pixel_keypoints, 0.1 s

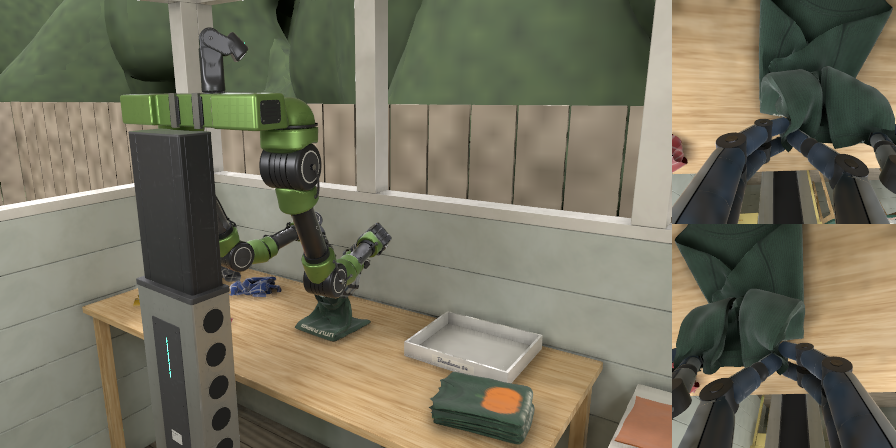R 24 240 1929, -29 96 4, 72 24 -64, 0, tips 0 -10 144, 12 3 147, -12 2 146. L -67 223 2006, -13 99 -9, 77 5 -63, 0, tips 0 11 145, 12 -3 147, -12 -3 147. Base. Camera 1659, -2 -97 -25

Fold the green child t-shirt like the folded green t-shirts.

R520558511506604510512609507t500520489i500483491m500485492 L489548511486596508482595508t500478488i500518490m500518491 B500500500
